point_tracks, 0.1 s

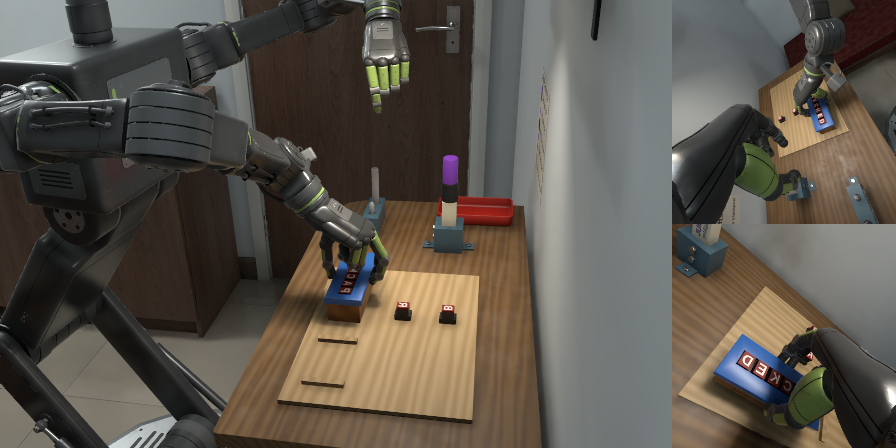R 28 80 1118, 6 89 45, 98 5 -21, 54, tips 15 11 124, 24 80 125, 6 80 125, -10 43 56, -22 42 51. L 72 -214 1192, 5 89 45, 3 -45 89, 20, tips 15 -22 124, 15 -71 125, 7 -43 74, -10 -40 66, -21 -39 60. Base. Camera 625, -5 -89 -44
0: (348.8, 205.8, 1.065)
1: (330.4, 270.3, 1.126)
2: (374.3, 273.0, 1.111)
3: (0.015, 0.011, 0.124)
4: (0.024, 0.080, 0.125)
5: (0.006, 0.080, 0.125)
6: (-0.010, 0.043, 0.056)
7: (-0.022, 0.042, 0.051)
10: (374.1, 31.8, 1.138)
11: (375.7, 98.1, 1.210)
12: (376.3, 104.7, 1.175)
13: (0.015, -0.022, 0.124)
14: (0.015, -0.071, 0.125)
15: (0.007, -0.043, 0.074)
16: (-0.010, -0.040, 0.066)
17: (-0.021, -0.039, 0.060)
base: (0.000, 0.000, 0.000)

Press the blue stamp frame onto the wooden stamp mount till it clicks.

0: (348.7, 208.4, 1.066)
1: (334.8, 273.0, 1.126)
2: (369.8, 275.2, 1.114)
3: (0.016, 0.033, 0.121)
4: (0.023, 0.069, 0.124)
5: (0.006, 0.069, 0.123)
6: (-0.010, 0.044, 0.055)
7: (-0.021, 0.042, 0.051)
10: (374.1, 31.8, 1.138)
11: (375.7, 98.1, 1.210)
12: (376.2, 104.7, 1.175)
17: (-0.022, -0.039, 0.059)
